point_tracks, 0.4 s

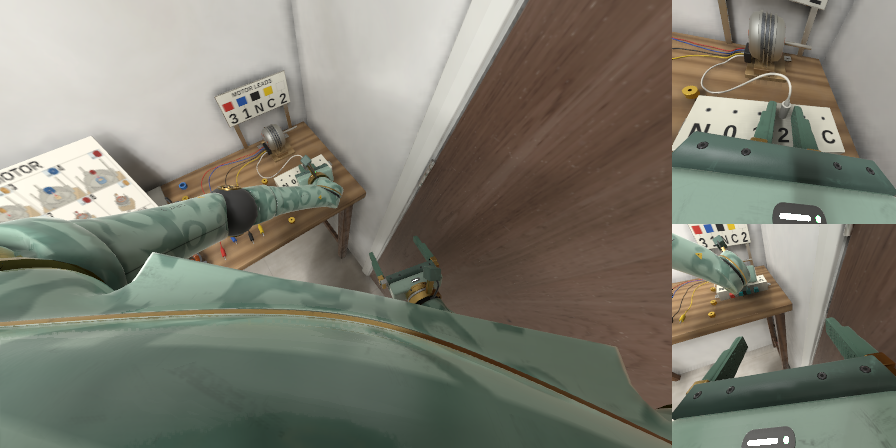R 151 65 572, -24 -66 71, 94 -35 0, 110. L -107 -202 790, -40 -56 72, 90 -39 20, 22. Base. Camera 673, 0 -44 -90
0: (417.7, 289.7, 0.487)
1: (370.1, 257.4, 0.572)
2: (417.9, 239.8, 0.572)
10: (316.2, 180.2, 0.704)
11: (310.1, 163.8, 0.795)
12: (299.0, 167.9, 0.786)
base: (0.000, 0.000, 0.000)

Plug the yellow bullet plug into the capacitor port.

0: (417.6, 289.6, 0.488)
1: (370.1, 257.4, 0.573)
2: (417.8, 239.8, 0.572)
10: (316.7, 180.5, 0.689)
11: (310.5, 165.1, 0.783)
12: (299.3, 169.4, 0.775)
